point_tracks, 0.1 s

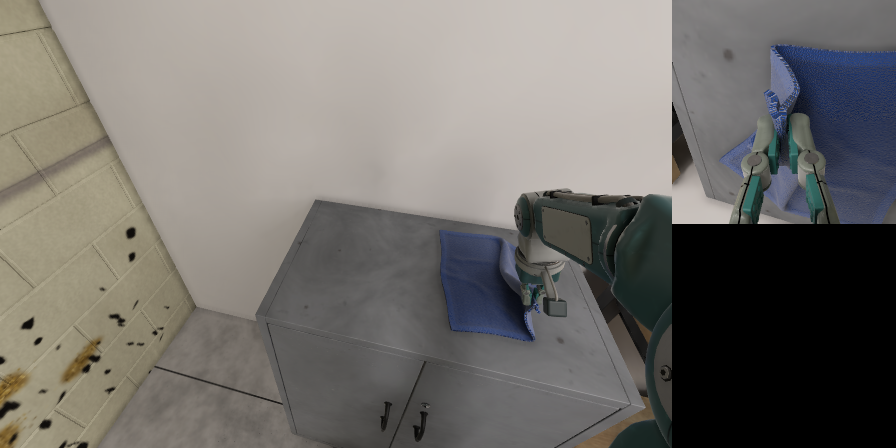R 365 138 564, 27 76 59, -95 10 30, 4. Base. Camera 612, 0 -76 -65
0: (538.8, 251.9, 0.493)
1: (538.3, 297.1, 0.560)
2: (523.3, 297.5, 0.568)
base: (0.000, 0.000, 0.000)

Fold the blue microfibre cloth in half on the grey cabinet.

0: (499.2, 260.1, 0.519)
1: (510.6, 301.7, 0.580)
2: (499.1, 302.7, 0.588)
